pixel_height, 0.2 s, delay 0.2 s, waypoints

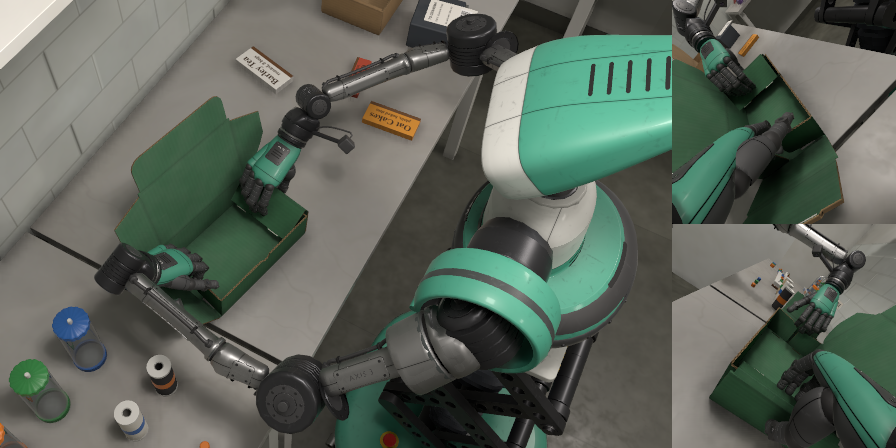R -51 1265 808, -14 98 -16, -60 -21 -77, 38, tips 15 17 125, 21 70 125, 5 70 125, -13 66 122, -28 67 109. L -214 1257 597, -12 99 -8, -61 -14 -78, 0, tips 65 -96 80, 24 -81 105, 5 -85 112, -14 -78 106, -32 -69 91. Base. Camera 1321, 5 85 52, 100 -6 0

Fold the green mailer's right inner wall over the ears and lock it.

R272196072477500514476t502534491i499483495m499491497r501495499l501500500 L174296056499500501500i500501501m499500501r501500500l500499501 B500500500
